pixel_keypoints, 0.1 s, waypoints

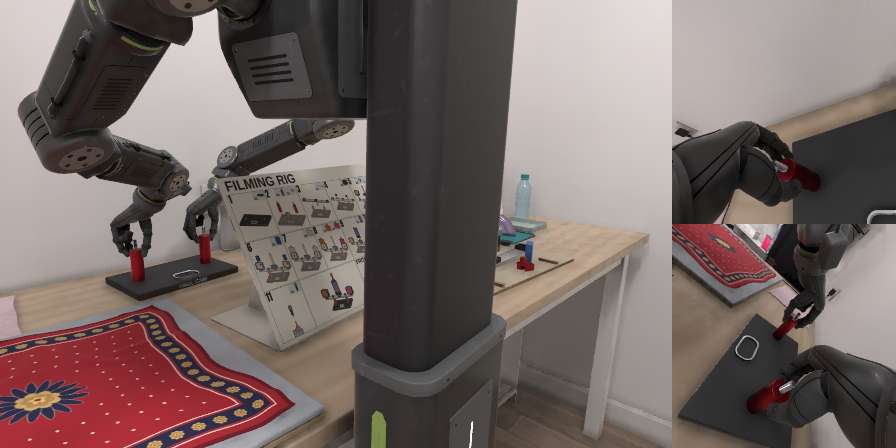R -326 33 1101, 0 98 21, -81 12 -58, 21, tips 12 23 105, 20 57 105, 5 55 105, -8 34 55, -18 33 50. L -435 59 971, 0 98 22, 97 5 -23, 22, tips 12 -21 104, 20 -56 105, 5 -56 105, -8 -34 55, -18 -33 50. Base. Camera 356, 1 -98 -22

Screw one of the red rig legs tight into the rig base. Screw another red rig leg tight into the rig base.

R365445498374518491363518506t502509498i499495499m500499500r500500497l501500499 L295458498305540496297537500t502492498i499503499m500505499r500500497l500500499 B500500500
